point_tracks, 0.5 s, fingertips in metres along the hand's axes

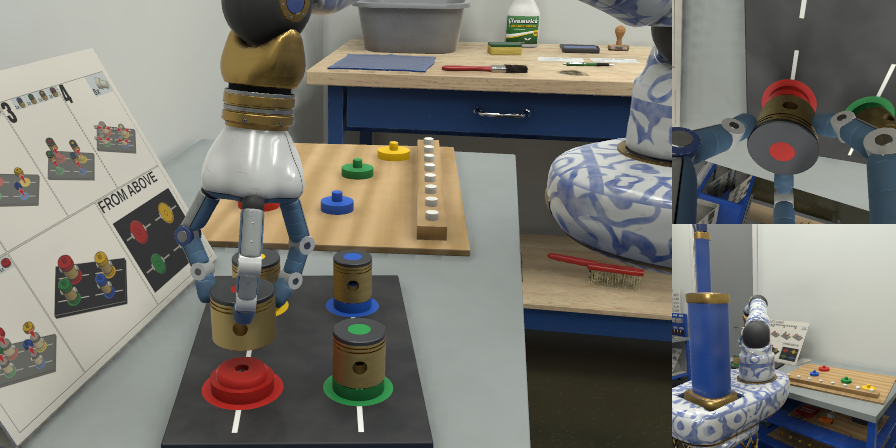R -81 63 712, -10 97 20, 92 17 -35, 51, tips 0 -34 146, 30 17 146, -29 16 146. Base. Camera 399, 0 -94 -34
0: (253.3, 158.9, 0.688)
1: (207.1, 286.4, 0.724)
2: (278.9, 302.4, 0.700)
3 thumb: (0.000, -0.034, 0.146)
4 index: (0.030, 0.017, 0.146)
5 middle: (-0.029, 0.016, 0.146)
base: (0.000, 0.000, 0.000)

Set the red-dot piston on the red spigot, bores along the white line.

0: (251.9, 175.1, 0.683)
1: (210.3, 304.5, 0.715)
2: (268.4, 317.9, 0.697)
3 thumb: (0.000, -0.020, 0.143)
4 index: (0.013, 0.005, 0.140)
5 middle: (-0.014, 0.006, 0.140)
